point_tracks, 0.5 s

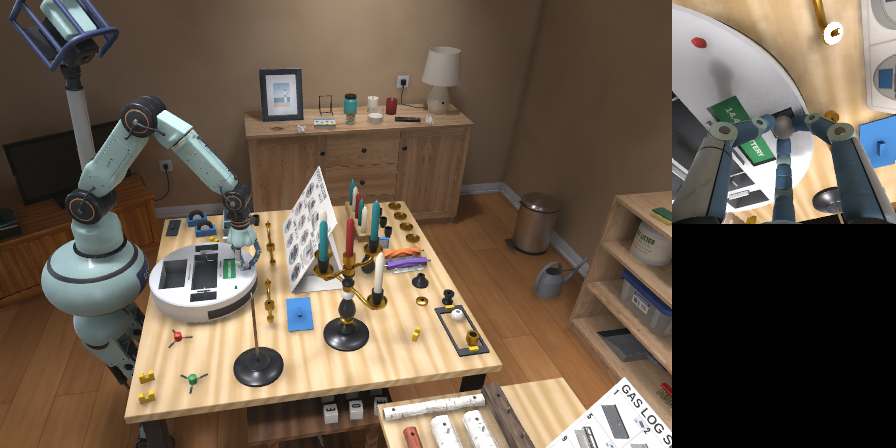R -302 130 1636, 0 85 53, 74 36 -57, 23, tips 0 -20 147, 17 10 147, -16 9 147. Base. Camera 1080, 2 -85 -53
0: (240.7, 232.0, 1.572)
1: (240.3, 259.6, 1.648)
2: (248.4, 264.7, 1.623)
3: (0.000, -0.020, 0.147)
4: (0.017, 0.010, 0.147)
5: (-0.016, 0.009, 0.147)
base: (0.000, 0.000, 0.000)

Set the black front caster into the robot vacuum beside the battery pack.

0: (240.9, 232.1, 1.572)
1: (238.7, 258.6, 1.653)
2: (250.5, 266.1, 1.618)
3: (0.000, -0.031, 0.147)
4: (0.025, 0.014, 0.147)
5: (-0.025, 0.014, 0.147)
